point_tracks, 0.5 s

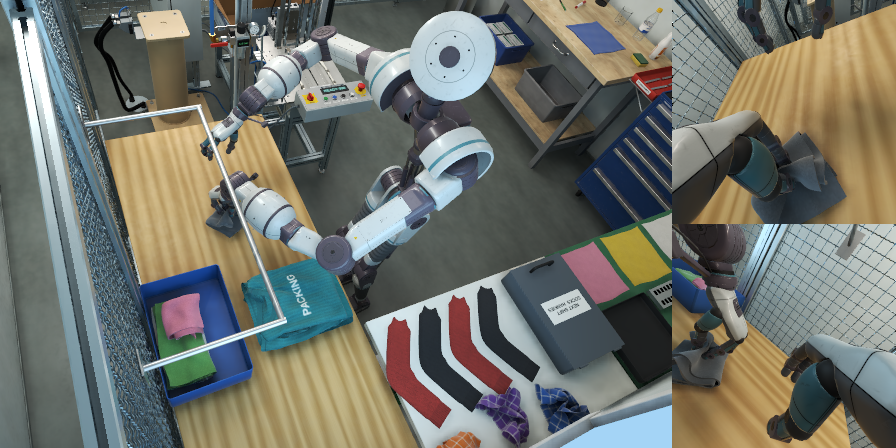R -465 -284 1909, -36 63 69, -69 32 -65, 71, tips 21 13 154, 30 103 154, 5 104 155. L -430 -50 1892, 3 65 76, 85 39 -37, 5, tips 21 -39 154, 30 -65 155, 6 -63 154. Base. Camera 1669, 19 -54 -82
0: (224.4, 128.7, 1.827)
1: (227.7, 149.2, 1.939)
2: (208.4, 154.2, 1.880)
3: (0.021, 0.013, 0.154)
4: (0.030, 0.103, 0.154)
5: (0.005, 0.104, 0.155)
10: (219.7, 189.0, 1.801)
11: (228.5, 211.7, 1.887)
12: (223.6, 209.2, 1.896)
13: (0.021, -0.039, 0.154)
14: (0.030, -0.065, 0.155)
15: (0.006, -0.063, 0.154)
base: (0.000, 0.000, 0.000)

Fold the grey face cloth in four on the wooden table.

0: (224.4, 128.5, 1.827)
1: (227.7, 149.1, 1.939)
2: (208.4, 154.1, 1.879)
3: (0.021, 0.012, 0.153)
4: (0.030, 0.103, 0.155)
10: (214.6, 186.1, 1.808)
11: (228.4, 210.5, 1.880)
12: (224.9, 209.4, 1.891)
13: (0.023, -0.062, 0.146)
14: (0.029, -0.051, 0.149)
15: (0.007, -0.058, 0.151)
